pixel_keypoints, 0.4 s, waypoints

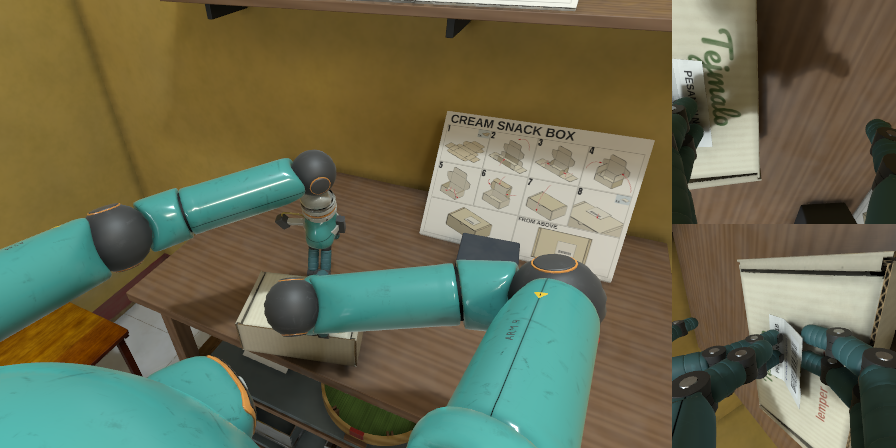R -20 141 778, 14 16 98, -10 98 -15, 21, tips 0 -18 145, 12 22 147, -12 19 147. L -15 75 862, 8 66 74, 19 -74 64, 126, tips 0 75 145, 12 -75 146, -12 -74 147. Base. Camera 676, -4 -80 -59

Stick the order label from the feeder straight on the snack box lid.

R474617499489595500486634499t500493502i500497500m500500500 L485502503498517503483607507t500500500i500502501m500501501 B500500500
